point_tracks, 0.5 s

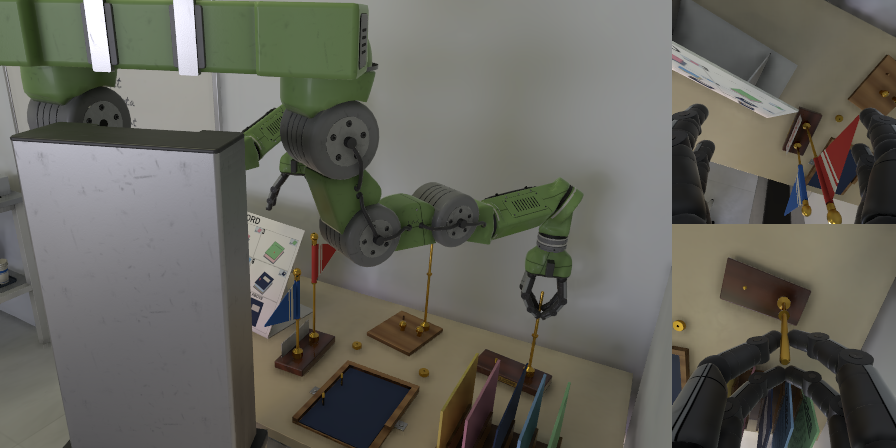R 449 187 1202, -1 93 36, 96 12 -27, 2, tips 18 -8 147, 18 10 147, -18 6 146, -18 -5 146. L -100 -48 1444, -2 93 36, 98 8 -15, 126, tips 18 74 147, 18 -74 147, -18 -74 147, -18 74 147. Base. Camera 815, 2 -93 -36
0: (547.8, 258.5, 1.159)
1: (534.1, 307.4, 1.205)
2: (544.6, 308.9, 1.199)
3: (0.018, -0.008, 0.147)
4: (0.018, 0.010, 0.147)
5: (-0.018, 0.006, 0.146)
6: (-0.018, -0.005, 0.146)
10: (297.0, 160.5, 1.400)
11: (324.4, 206.9, 1.432)
12: (270.5, 202.6, 1.455)
13: (0.018, 0.074, 0.147)
14: (0.018, -0.074, 0.147)
15: (-0.018, -0.074, 0.147)
16: (-0.018, 0.074, 0.147)
base: (0.000, 0.000, 0.000)

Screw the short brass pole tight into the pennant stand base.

0: (542.0, 256.8, 1.166)
1: (529.9, 304.3, 1.217)
2: (537.5, 308.1, 1.202)
3: (0.018, 0.000, 0.144)
4: (0.014, -0.002, 0.142)
5: (-0.018, -0.002, 0.142)
6: (-0.018, 0.003, 0.142)
10: (297.1, 160.5, 1.400)
11: (324.6, 206.8, 1.433)
12: (270.7, 202.6, 1.455)
